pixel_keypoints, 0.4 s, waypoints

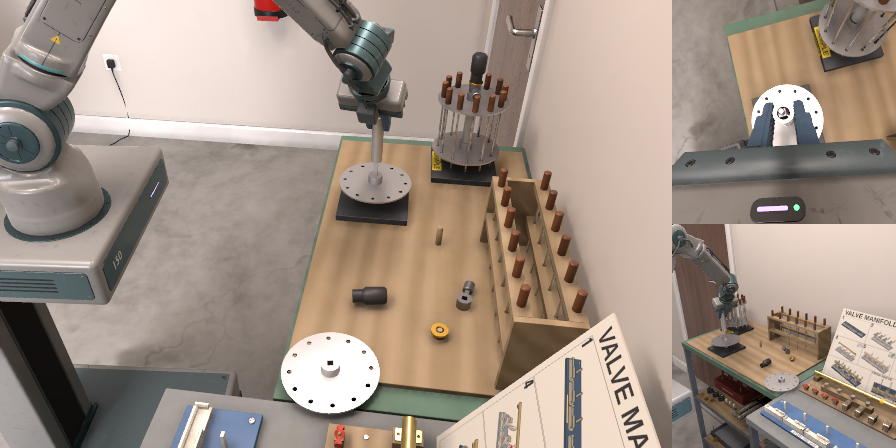R 79 -188 1052, 18 31 93, 95 19 -24, 21. Camera 691, 0 -79 -61

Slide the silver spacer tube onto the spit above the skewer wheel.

R533322521535369516546371521
